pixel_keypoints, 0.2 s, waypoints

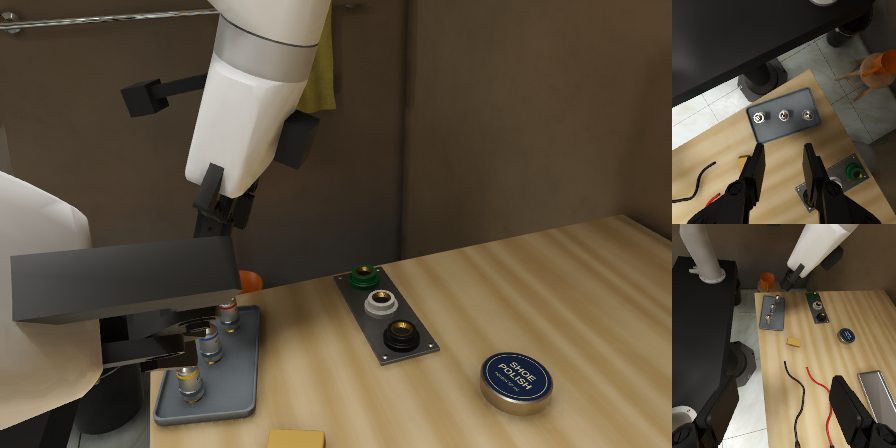R -104 45 175, 3 25 97, 97 -22 2, 89. L -104 -8 474, -31 79 53, 23 -48 85, 40. Camera 409, -4 -87 -48

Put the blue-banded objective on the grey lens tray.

done
